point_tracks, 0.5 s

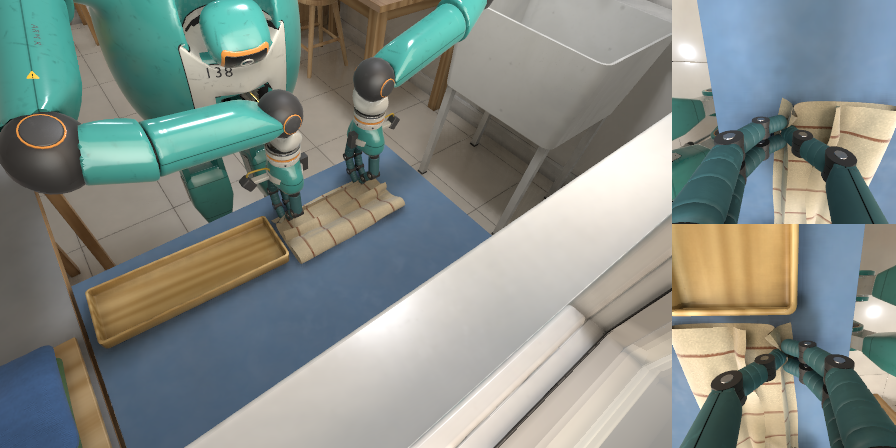R -98 -25 777, -5 62 78, -57 -66 49, 0, tips 0 -6 146, 12 5 147, -12 6 147. L 55 -106 851, -5 62 78, 57 66 -49, 0, tips 0 6 146, 12 -5 147, -12 -5 147. Base. Camera 615, 5 -62 -78
0: (283.4, 167.2, 0.683)
1: (289.3, 213.9, 0.772)
2: (284.3, 207.5, 0.782)
3: (0.000, -0.006, 0.146)
4: (0.012, 0.005, 0.147)
5: (-0.012, 0.006, 0.147)
10: (365.8, 131.6, 0.757)
11: (362.6, 177.9, 0.846)
12: (357.1, 172.5, 0.856)
13: (0.000, 0.006, 0.146)
14: (0.012, -0.005, 0.147)
15: (-0.012, -0.005, 0.147)
base: (0.000, 0.000, 0.000)

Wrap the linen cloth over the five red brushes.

0: (287.2, 164.7, 0.663)
1: (292.1, 212.8, 0.752)
2: (287.0, 206.2, 0.762)
3: (0.000, 0.007, 0.140)
4: (0.012, -0.004, 0.143)
5: (-0.012, -0.004, 0.143)
10: (371.6, 127.5, 0.736)
11: (367.5, 175.2, 0.825)
12: (361.7, 169.6, 0.835)
13: (0.000, -0.007, 0.140)
14: (0.012, 0.006, 0.142)
15: (-0.012, 0.004, 0.142)
